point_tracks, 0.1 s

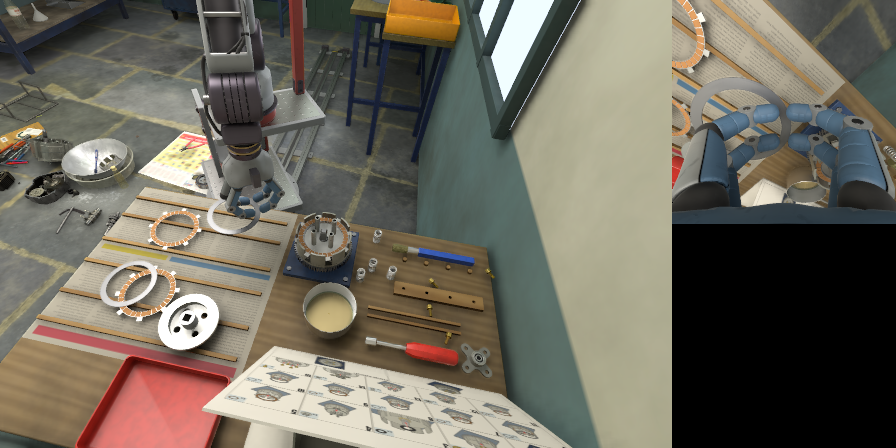R -176 -34 699, -7 66 75, 87 -33 37, 6, tips 19 -12 130, 18 10 131, -18 12 130, -18 -13 131. Camera 626, 5 -63 -77
0: (246.6, 163.1, 0.609)
1: (248.3, 209.1, 0.694)
2: (259.9, 205.4, 0.704)
3: (0.019, -0.012, 0.130)
4: (0.018, 0.010, 0.131)
5: (-0.018, 0.012, 0.130)
6: (-0.018, -0.013, 0.131)

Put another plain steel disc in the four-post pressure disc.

0: (271.0, 162.2, 0.603)
1: (270.7, 208.5, 0.688)
2: (279.4, 205.6, 0.696)
3: (0.019, -0.005, 0.126)
4: (0.018, 0.001, 0.125)
5: (-0.018, 0.001, 0.124)
6: (-0.018, -0.001, 0.124)
